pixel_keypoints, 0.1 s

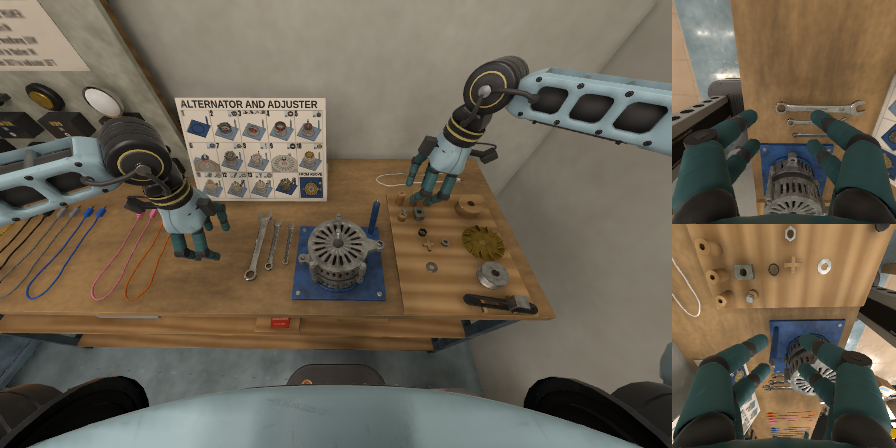R 185 -74 511, -20 57 80, -2 81 -58, 32, tips 18 -24 131, 19 24 131, -19 24 131, -19 -24 131. L -259 33 483, 0 58 82, 1 -82 58, 55, tips 19 35 132, 19 -36 131, -19 -35 131, -19 35 131. Base. Head 0 54. Camera 577, 0 -58 -81

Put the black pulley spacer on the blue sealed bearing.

R632382551598432549599458547t500500500i500499500m500500500r500500500 L344466500381502496371544504t500501500i500500500m500500500r500500500 B500500500 E500500
